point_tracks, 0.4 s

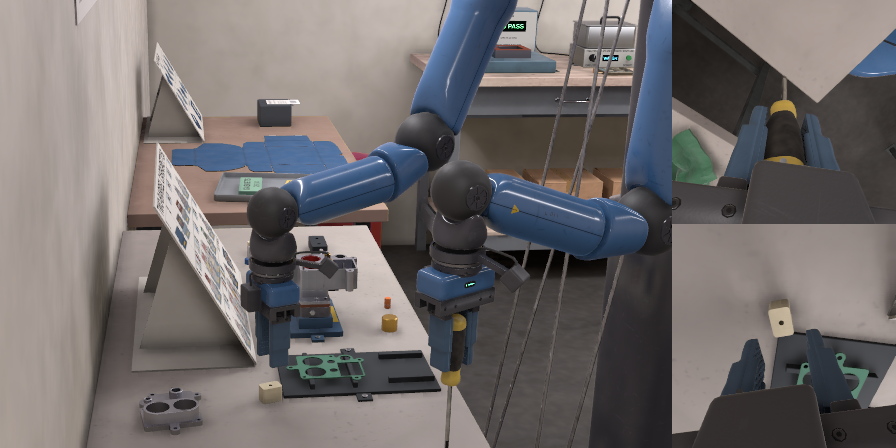R -97 196 1616, -2 95 30, -45 -27 85, 38. L 150 172 1375, -2 96 29, 79 -16 59, 29. Base. Camera 746, 2 -95 -30
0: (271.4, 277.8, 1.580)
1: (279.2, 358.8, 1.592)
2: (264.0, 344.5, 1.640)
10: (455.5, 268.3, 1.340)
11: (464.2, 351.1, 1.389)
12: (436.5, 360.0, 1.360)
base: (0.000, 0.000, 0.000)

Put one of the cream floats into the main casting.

0: (270.8, 281.8, 1.578)
1: (278.4, 363.0, 1.589)
2: (263.2, 348.7, 1.638)
10: (455.6, 268.1, 1.340)
11: (456.1, 353.5, 1.381)
12: (444.9, 357.1, 1.369)
